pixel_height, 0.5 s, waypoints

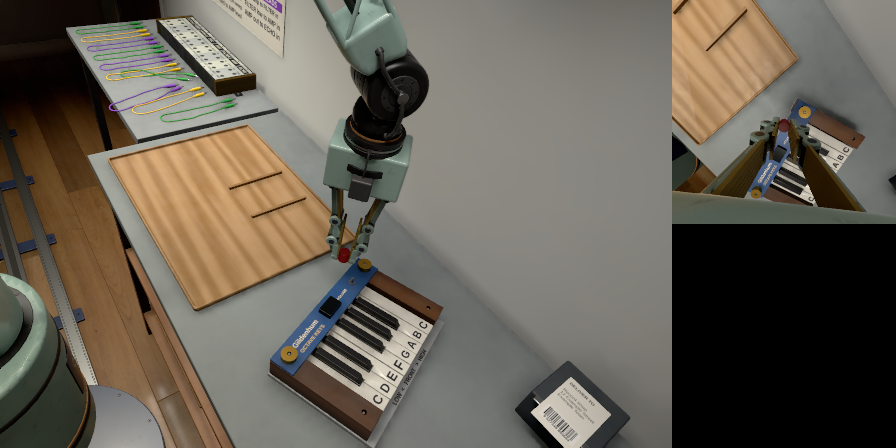R 98 598 571, -2 100 2, 98 2 -20, 19. Base. Camera 732, 9 69 72, 99 -13 0

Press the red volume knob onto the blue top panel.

R355264112498502497491 B500500500
